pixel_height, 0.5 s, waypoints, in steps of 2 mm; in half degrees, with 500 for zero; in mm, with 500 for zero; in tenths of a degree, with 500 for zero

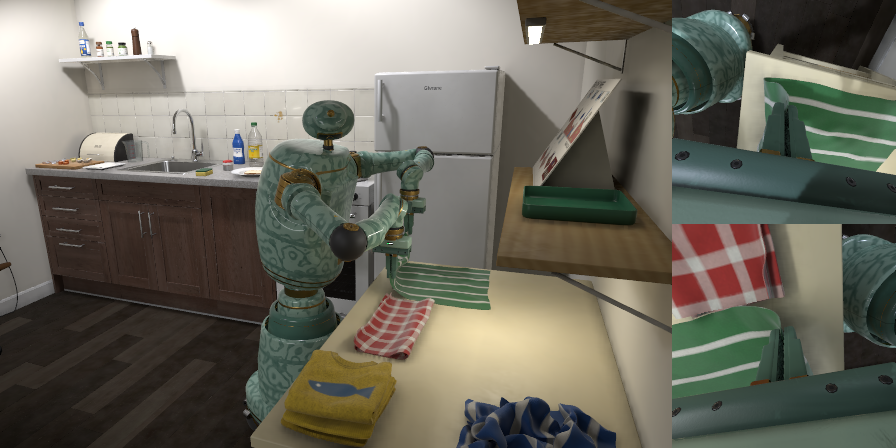R 160 561 1405, -1 100 0, -94 -1 35, 4. L 251 505 1678, 0 100 0, 94 0 -35, 2. Base. Camera 1392, -1 27 96, 100 2 0

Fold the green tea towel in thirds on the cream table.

R389276409500500500537 L403242420502501505534 B500500500
